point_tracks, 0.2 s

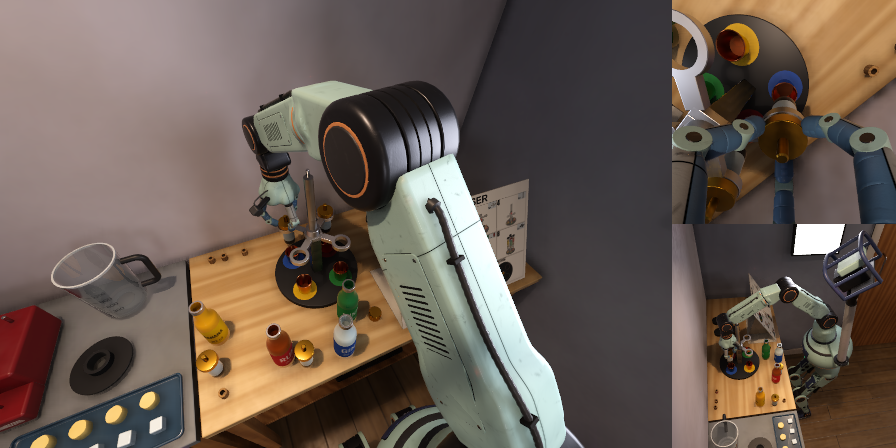R -132 -8 719, 2 69 73, -59 -58 56, 37, tips 0 -27 146, 22 13 146, -23 13 146. Base. Camera 712, 0 -68 -73
0: (277.0, 183.8, 0.632)
1: (290.2, 226.1, 0.704)
2: (279.6, 213.9, 0.735)
3: (0.000, -0.027, 0.146)
4: (0.022, 0.013, 0.146)
5: (-0.023, 0.013, 0.146)
base: (0.000, 0.000, 0.000)

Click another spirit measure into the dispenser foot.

0: (276.9, 183.8, 0.632)
1: (289.9, 225.9, 0.703)
2: (279.7, 214.0, 0.734)
3: (0.000, -0.029, 0.146)
4: (0.023, 0.013, 0.146)
5: (-0.023, 0.014, 0.146)
